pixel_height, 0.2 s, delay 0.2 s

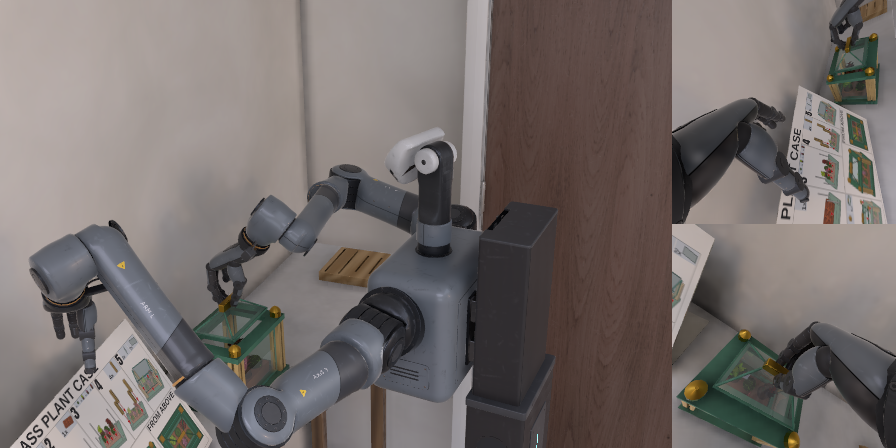R -245 793 1478, -1 100 0, -91 -1 41, 8, tips 16 34 123, 25 58 125, 6 59 124, -13 42 57. L -422 682 1122, 0 100 1, 37 1 -93, 96, tips 17 13 122, 29 -106 123, 6 -107 125, -18 -107 121. Camera 1015, -1 39 92, 100 3 0

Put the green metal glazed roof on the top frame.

R227302214499501502492t503522492i499488496m500491496r500500500 L085346333500500500500
